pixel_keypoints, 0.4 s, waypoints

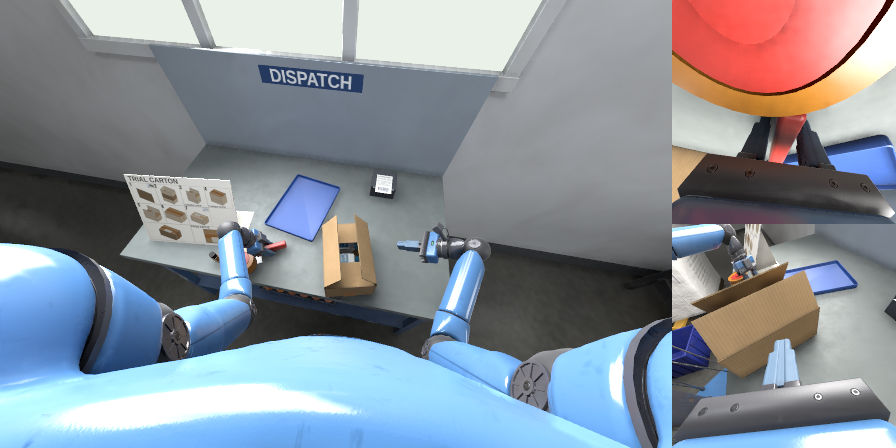R 233 76 795, -81 0 58, 36 -79 50, 0. L -282 109 965, 40 37 84, -32 -80 51, 38. Base. Camera 892, 0 -54 -84

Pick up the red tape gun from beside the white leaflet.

R600534500 L414523500434534490434539510 B500500501
